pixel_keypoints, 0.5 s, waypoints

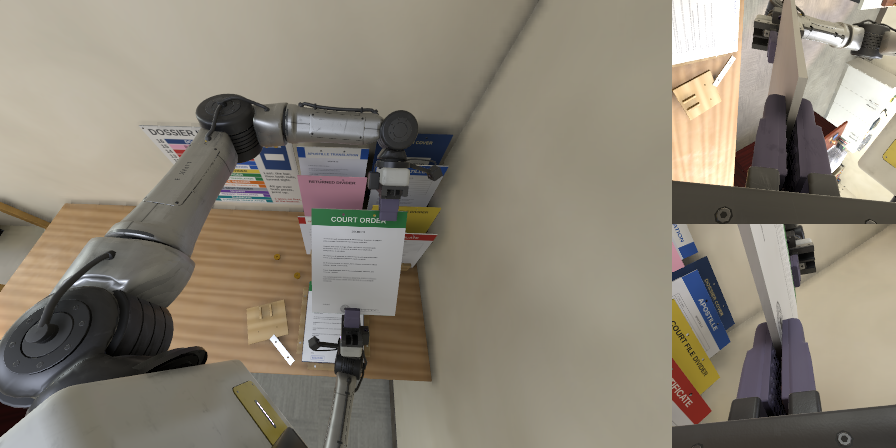R 43 227 584, 3 -96 -29, -3 29 -96, 4. L 117 -21 506, -3 96 29, -3 29 -96, 4. Base. Head 42 62. Camera 951, 0 -47 -88

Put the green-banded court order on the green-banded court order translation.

R513683500515625494515631507 L556402500552488482548481516 B500500500
